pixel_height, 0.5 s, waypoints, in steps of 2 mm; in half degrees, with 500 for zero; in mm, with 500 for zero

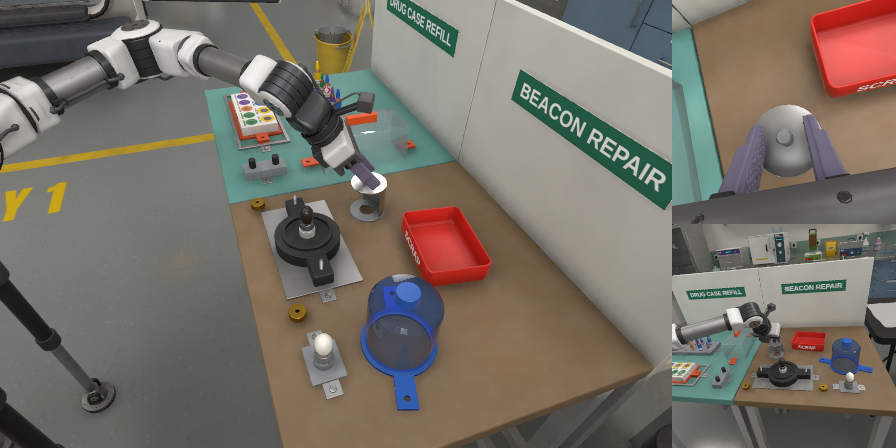R 65 454 628, 62 78 11, 17 0 -99, 36. Camera 1322, 1 68 74, 100 -1 0

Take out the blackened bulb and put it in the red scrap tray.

R334166455500506500506
